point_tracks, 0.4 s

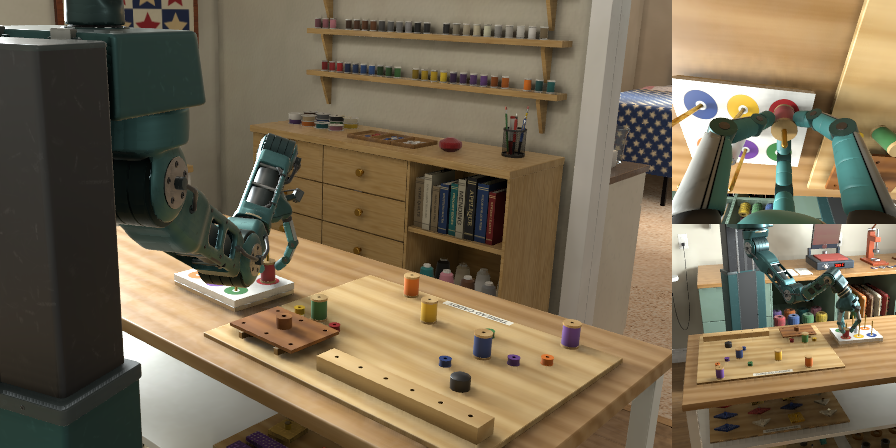R -136 76 1542, -1 96 28, 36 27 -89, 26, tips 0 -21 153, 18 11 152, -18 10 153. Base. Camera 1404, 2 -96 -27
0: (265.9, 202.9, 1.508)
1: (263.5, 257.7, 1.563)
2: (270.0, 264.8, 1.522)
3: (0.000, -0.021, 0.153)
4: (0.018, 0.011, 0.152)
5: (-0.018, 0.010, 0.153)
base: (0.000, 0.000, 0.000)

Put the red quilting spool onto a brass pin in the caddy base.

0: (265.9, 203.3, 1.509)
1: (262.9, 257.7, 1.565)
2: (270.5, 265.7, 1.519)
3: (0.000, -0.024, 0.153)
4: (0.021, 0.012, 0.152)
5: (-0.021, 0.012, 0.153)
